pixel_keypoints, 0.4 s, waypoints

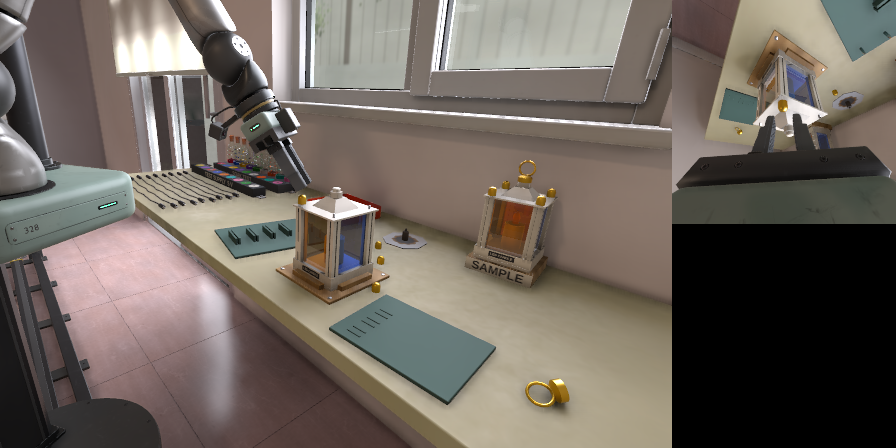R -60 -74 617, 50 84 20, 16 -32 93, 24. Base. Camera 1052, 5 -94 -33

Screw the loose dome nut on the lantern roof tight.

R460328477463442499468434499 B500500500
